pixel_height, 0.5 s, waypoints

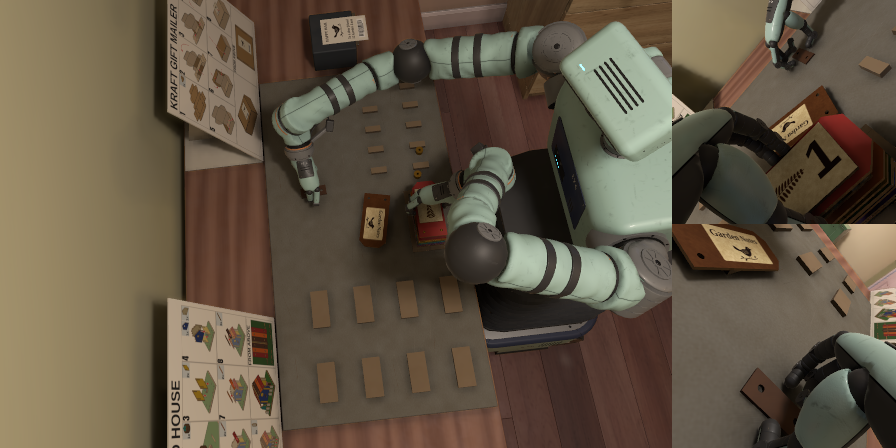R -110 1237 549, 1 100 -2, 17 -2 -98, 20, tips 14 17 91, 14 62 92, 6 36 62. L 147 1164 478, -2 100 0, 99 2 11, 56, tips 13 -5 104, 18 -73 105, 3 -74 105. Base. Camera 1248, -4 93 35, 100 5 0

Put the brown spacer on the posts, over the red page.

R313192010500500500501t500500500i500500499m500500500 L427206081500500500485t500491500i500507500m500503500 B500500500
